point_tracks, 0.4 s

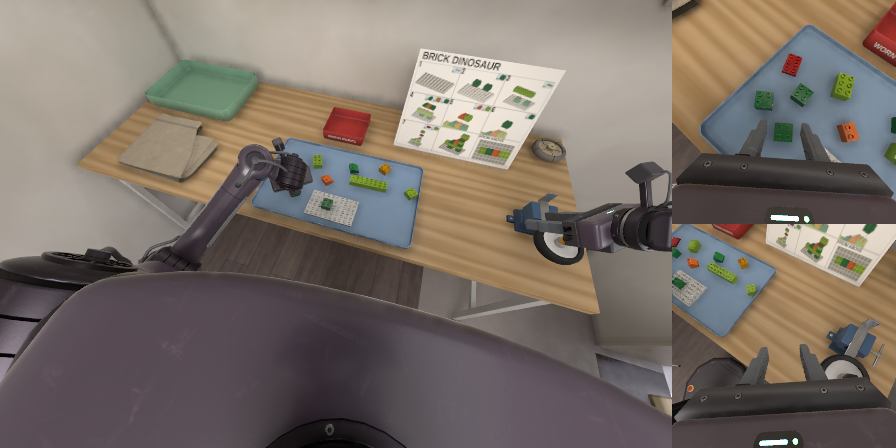R 447 -7 484, -20 -10 98, 94 -31 16, 44. L -142 -133 716, -19 -9 98, 95 -28 15, 48. Camera 635, 0 -47 -88
0: (622.4, 225.7, 0.367)
1: (530.1, 224.3, 0.479)
2: (553.5, 215.2, 0.489)
10: (290.3, 177.2, 0.599)
11: (300.9, 178.7, 0.721)
12: (280.2, 184.1, 0.711)

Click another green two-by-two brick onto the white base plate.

0: (622.4, 225.7, 0.367)
1: (530.0, 224.3, 0.479)
2: (553.5, 215.2, 0.489)
10: (291.3, 180.4, 0.612)
11: (301.7, 181.4, 0.734)
12: (281.5, 186.7, 0.724)
